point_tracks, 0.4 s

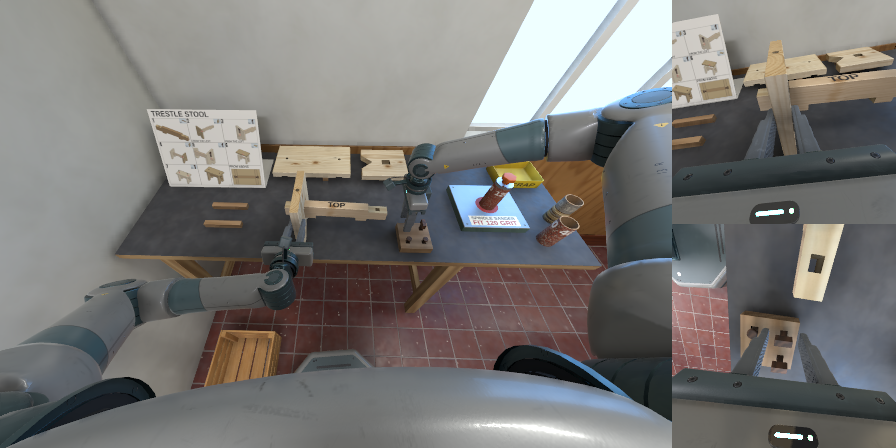R 244 -8 784, 7 59 80, 3 -81 59, 50. L -123 -1 714, 3 -57 82, 100 3 -1, 26. Base. Head -4 54. Camera 703, 0 -59 -81
0: (411.8, 197.3, 0.687)
1: (406.4, 229.0, 0.763)
2: (403.4, 213.0, 0.804)
10: (289.1, 247.5, 0.615)
11: (303.7, 223.0, 0.713)
12: (289.3, 222.6, 0.714)
base: (0.000, 0.000, 0.000)
head: (-0.069, 0.942)

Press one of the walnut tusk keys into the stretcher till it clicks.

0: (411.3, 198.5, 0.691)
1: (406.0, 229.8, 0.767)
2: (403.0, 213.9, 0.808)
10: (289.1, 247.5, 0.615)
11: (302.1, 222.9, 0.713)
12: (291.0, 222.6, 0.714)
